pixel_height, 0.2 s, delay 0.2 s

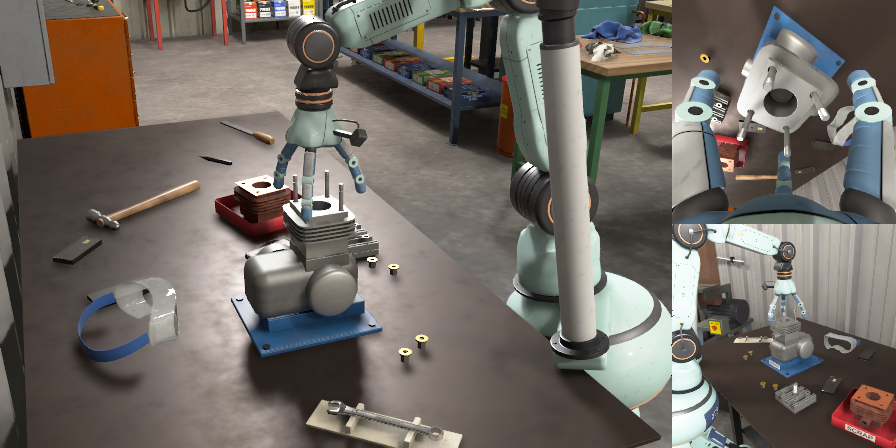R -36 477 1184, 0 100 1, -93 0 -37, 142, tips 0 -82 147, 71 41 147, -71 41 146. Base. Camera 711, 0 41 91, 100 0 0

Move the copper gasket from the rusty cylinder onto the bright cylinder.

R314173268500500500494t500509500i492495500m508496500 B500500500
